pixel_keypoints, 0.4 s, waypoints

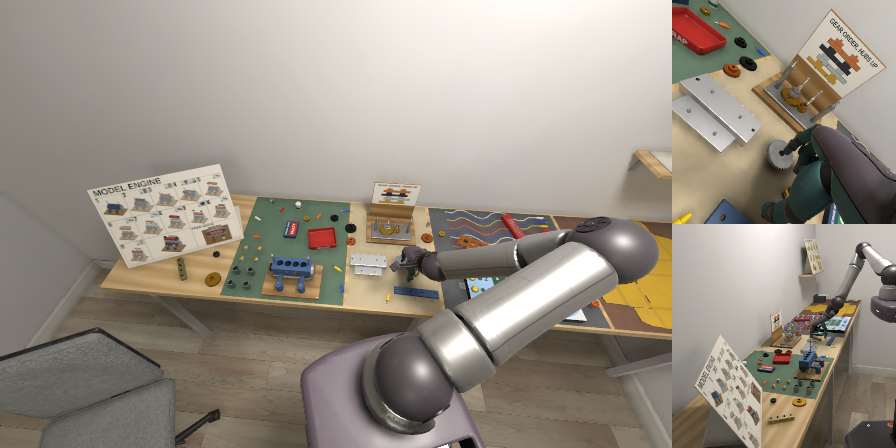R 248 156 948, 0 63 78, -6 -78 63, 46, tips 15 5 125, 15 89 126, 6 43 74, -10 40 66, -21 39 60. Base. Camera 879, 0 -63 -78

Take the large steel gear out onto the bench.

R560532526568568522565548515t500502500i500497500m500500500r500500500l500500500 B500500500
